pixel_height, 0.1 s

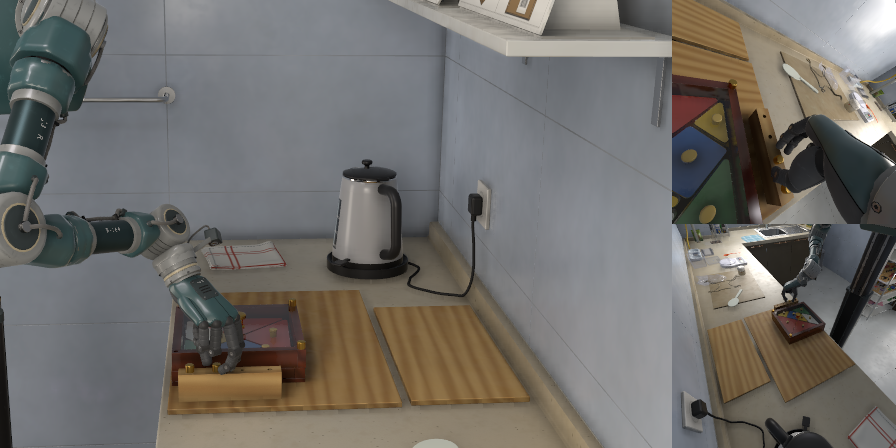R -176 671 1568, 0 100 -1, 80 0 -60, 26, tips 15 27 124, 24 67 126, 6 67 125, -10 40 66, -21 39 60. Base. Camera 744, 0 27 96, 100 -2 0

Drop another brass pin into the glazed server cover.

R216360072500500500498t500501500i500498500m500499500l500500500 B500500500
